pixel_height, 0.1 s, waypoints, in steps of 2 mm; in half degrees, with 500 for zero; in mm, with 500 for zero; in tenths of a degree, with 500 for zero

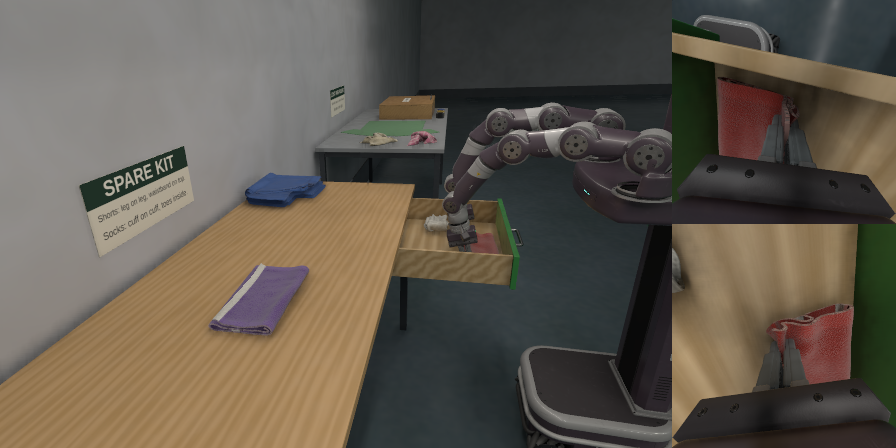R 484 708 1548, 26 96 -6, 93 -27 -24, 8. L 431 706 1335, 26 96 -6, -94 26 23, 9. Base. Camera 1401, -2 38 93, 100 5 0

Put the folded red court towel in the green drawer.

R463235346500500500496 L467260347500500499496 B499499500
